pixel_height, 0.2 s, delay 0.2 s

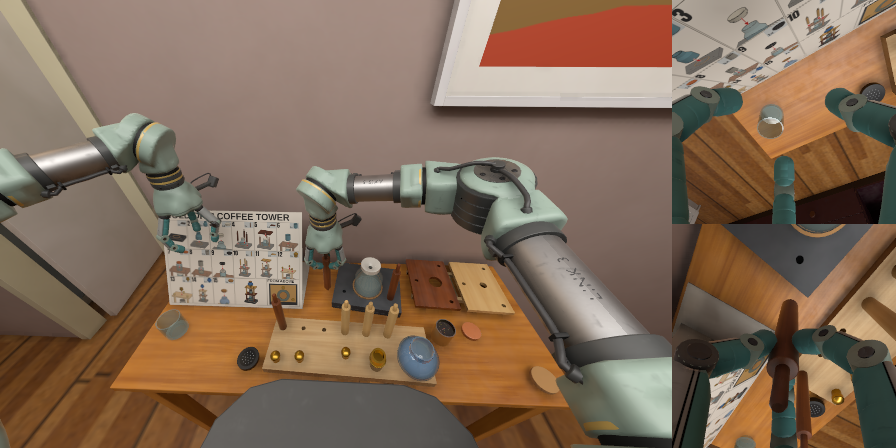R -25 458 409, 2 100 10, -2 10 -100, 16, tips 0 -15 145, 14 8 145, -15 8 145. L -348 376 420, 0 100 0, 100 0 -3, 69, tips 0 42 146, 37 -22 146, -37 -21 147. Base. Camera 645, 0 62 78, 100 0 0

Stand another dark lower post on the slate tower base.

R350240183501512500485t500519489i476486484m524486484 L196236269500500500499t500500500i500500500m500500500 B500500500
